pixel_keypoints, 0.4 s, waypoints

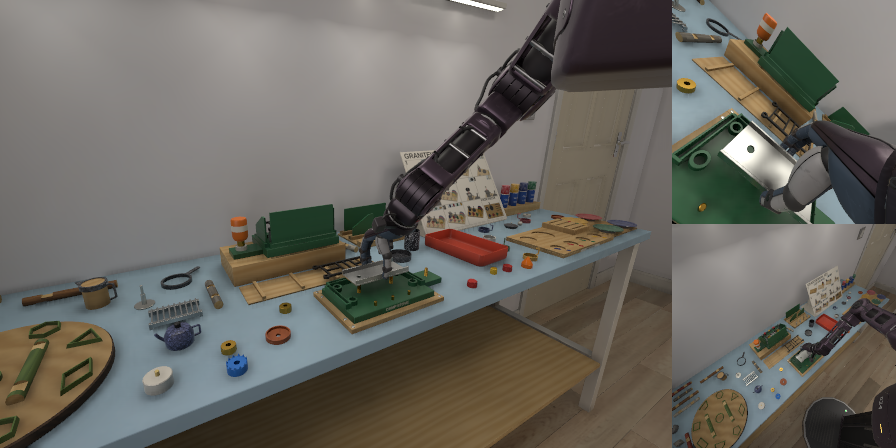R 85 92 681, 1 96 30, -49 -25 84, 51, tips 13 8 105, 20 72 105, 5 72 105, -9 35 47, -18 35 43. Base. Camera 355, -1 -96 -29

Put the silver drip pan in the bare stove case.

R541485503547575511532559493t501518498i499491500m500490499r501499501l501499501 B500500500
